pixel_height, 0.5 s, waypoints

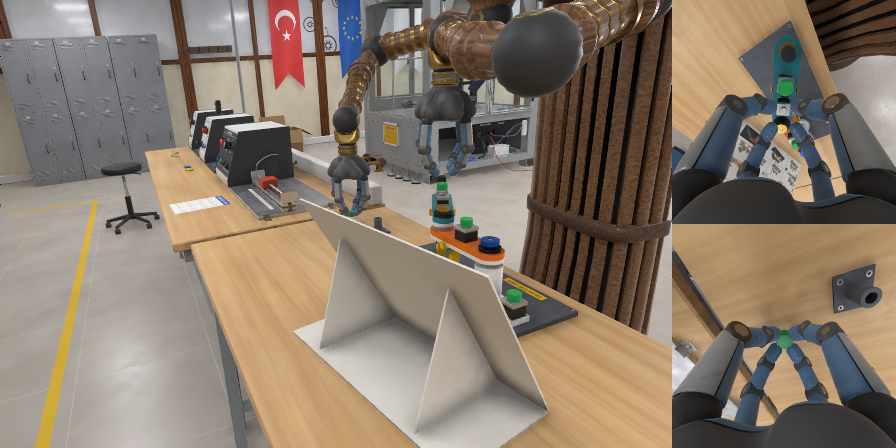R 22 443 1401, 0 100 0, -61 0 -80, 20, tips 0 -20 179, 21 0 178, 0 19 179, -18 0 179. L 235 238 1043, -1 100 -1, 78 1 63, 35, tips 0 27 179, 27 0 179, 0 -27 179, -27 0 179. Base. Camera 491, -2 33 94, 100 6 0

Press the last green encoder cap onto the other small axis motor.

R365193121500508501485t500507496i489500494m500489494r512499493 L447176258500500500501t500501500i500500500m500499500r500500500 B500500500
